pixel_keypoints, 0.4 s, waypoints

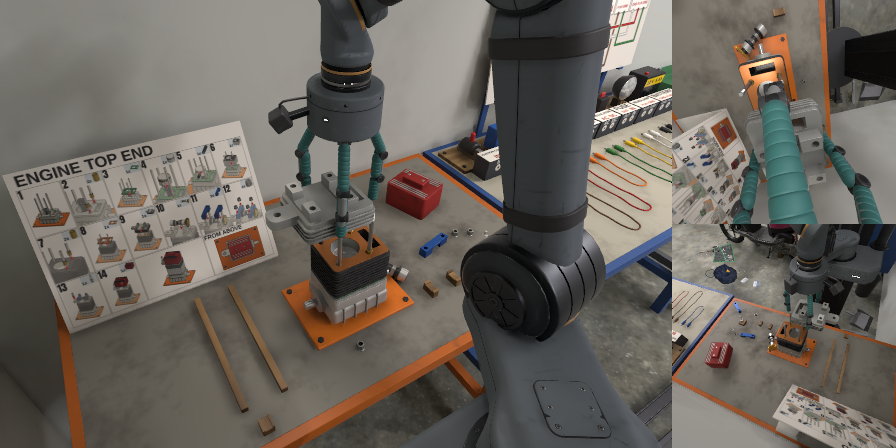R 7 -28 680, -3 77 64, 87 33 -36, 107. Base. Camera 684, 2 -76 -65

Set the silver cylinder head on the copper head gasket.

R533351567497432556560466565 B500500500
